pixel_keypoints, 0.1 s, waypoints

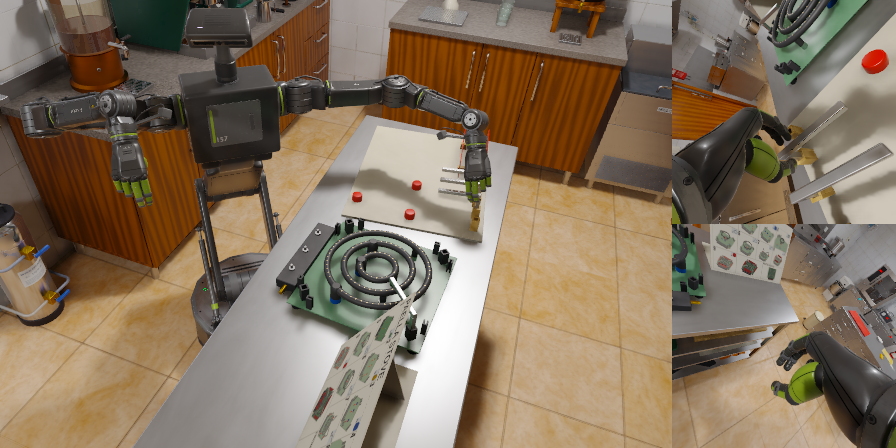R -466 -66 1250, -3 76 65, 32 62 -71, 24, tips 15 28 125, 23 66 125, 6 66 125, -10 40 66, -22 39 59. L 426 -91 1577, 26 78 57, 26 -63 74, 28, tips 15 -25 124, 24 -68 126, 6 -69 125, -10 -40 66, -21 -39 60. Base. Camera 1948, 3 -76 -65

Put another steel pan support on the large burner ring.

R298396500309449502310467498t499500500i500500500m500500500r500500500l500500500 L632405500637450496636458505t500492500i500512500m500510500l500500500 B500500500
